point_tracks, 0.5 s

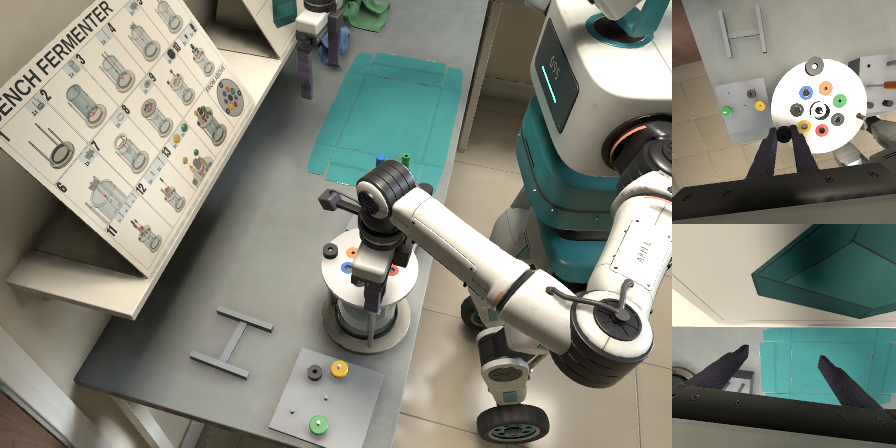R -33 -330 1226, -1 63 77, 41 -70 58, 128. L 65 120 914, 0 64 77, 35 -72 60, 24. Base. Camera 973, 0 -63 -77
0: (319.0, 25.0, 1.133)
1: (305.4, 93.3, 1.183)
2: (333.6, 56.6, 1.269)
10: (378.7, 252.2, 0.821)
11: (378.4, 284.8, 0.927)
12: (370.1, 306.4, 0.901)
base: (0.000, 0.000, 0.000)

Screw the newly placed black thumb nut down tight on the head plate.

0: (319.1, 24.9, 1.133)
1: (305.4, 93.2, 1.183)
2: (333.7, 56.6, 1.269)
10: (378.9, 252.7, 0.821)
11: (374.7, 281.4, 0.932)
12: (374.5, 310.2, 0.897)
